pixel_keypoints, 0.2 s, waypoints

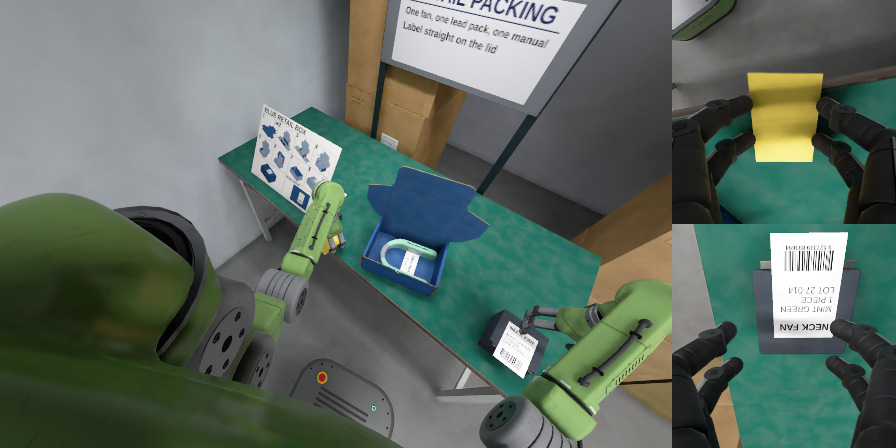R 517 280 601, 0 58 81, -75 -54 38, 79, tips 18 -48 147, 18 48 147, -18 47 147, -18 -48 147. L -23 63 907, 0 58 82, -56 -68 48, 53, tips 18 35 146, 18 -35 146, -18 -34 146, -18 35 147. Base. Camera 791, 0 -58 -81

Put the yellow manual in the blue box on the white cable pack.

R750651500734693497686647502t500501500i500500500m500500500r500500500 L490498499486517496495535502t500499500i500500500m500500500r500499500 B500500500
